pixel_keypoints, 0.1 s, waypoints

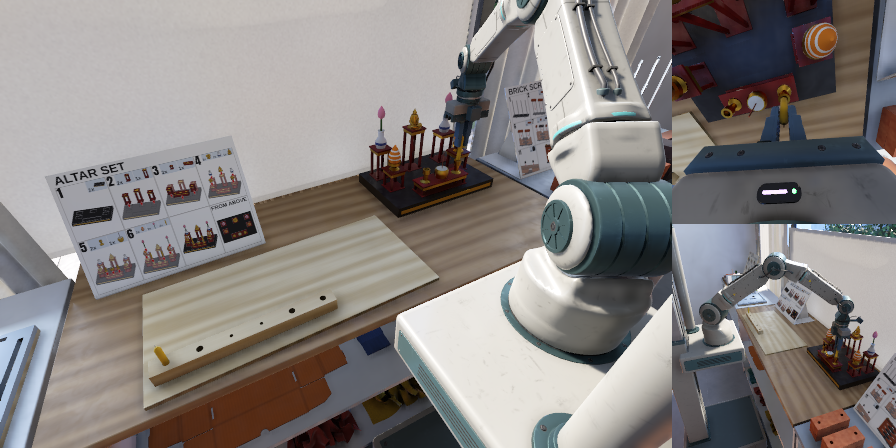R 372 -244 984, 6 80 60, 97 -20 17, 11. Base. Camera 587, -6 -80 -60

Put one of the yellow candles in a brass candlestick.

R630317501619378503626377501 B500500500
